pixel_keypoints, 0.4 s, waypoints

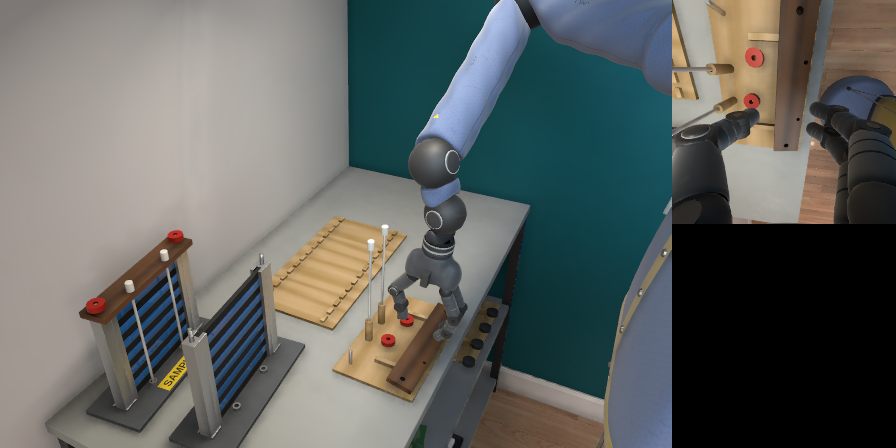R 180 198 1216, -7 83 56, 87 33 -38, 65, tips 0 -44 177, 15 43 178, -15 43 178. Base. Camera 907, -2 -86 -52

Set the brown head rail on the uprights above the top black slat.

R600591525574643524607666526t500500500i500500500m500500500 B500500500
